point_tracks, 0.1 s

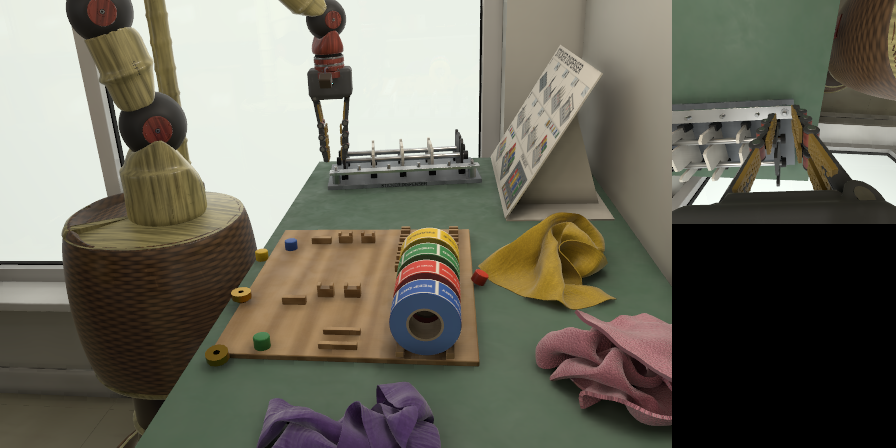R -2 -162 1410, 7 93 36, -100 4 8, 24. Camera 450, -7 -93 -36
0: (330.3, 95.0, 1.367)
1: (344.1, 149.0, 1.408)
2: (324.1, 150.0, 1.412)

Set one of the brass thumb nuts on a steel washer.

0: (327.3, 89.2, 1.346)
1: (345.2, 144.0, 1.387)
2: (317.5, 145.5, 1.392)
